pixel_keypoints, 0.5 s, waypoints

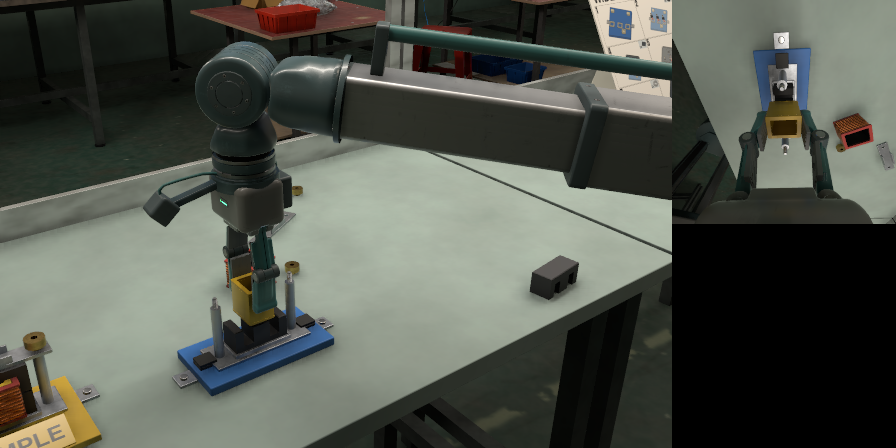R -92 70 805, 0 90 44, -58 -35 73, 40. Base. Camera 1303, 0 -90 -44

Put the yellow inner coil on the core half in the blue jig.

R412453506430617508406586503
